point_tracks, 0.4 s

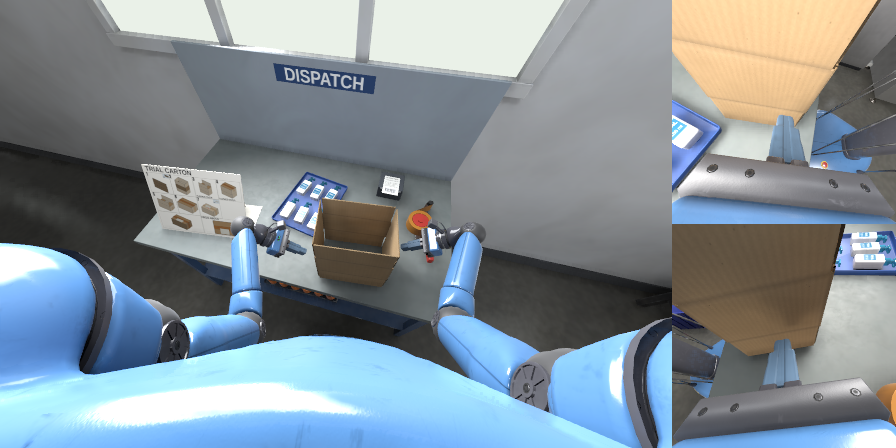R 259 87 841, -78 25 57, 11 -84 53, 0. L -126 101 831, 78 40 48, -11 84 -53, 0. Base. Camera 901, 0 -53 -85
0: (437.3, 239.4, 0.773)
1: (404.2, 248.6, 0.835)
2: (403.9, 243.8, 0.846)
10: (271.5, 238.3, 0.774)
11: (300.6, 252.7, 0.826)
12: (301.6, 247.8, 0.837)
base: (0.000, 0.000, 0.000)

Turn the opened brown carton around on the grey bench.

0: (437.5, 238.5, 0.761)
1: (404.0, 245.5, 0.832)
2: (404.3, 240.9, 0.843)
10: (270.8, 236.7, 0.765)
11: (300.5, 249.5, 0.823)
12: (301.0, 244.5, 0.834)
